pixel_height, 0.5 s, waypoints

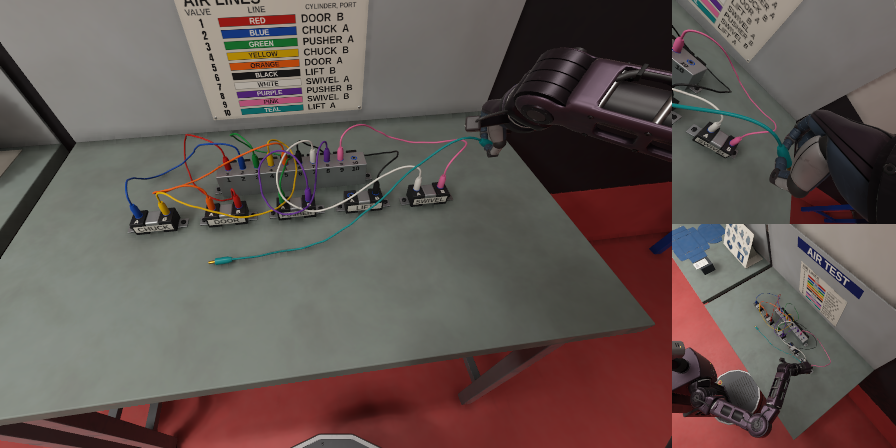R 262 335 457, 16 98 11, 4 -11 99, 3, tips 15 27 90, 16 49 92, 6 38 52, -9 36 46, -18 35 42. Base. Head 0 50. Camera 528, 0 77 64, 100 0 0

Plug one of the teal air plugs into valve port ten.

R425124198506509545497t501513494i502486491m500500501r500500500l500500500 B500500500 E501500
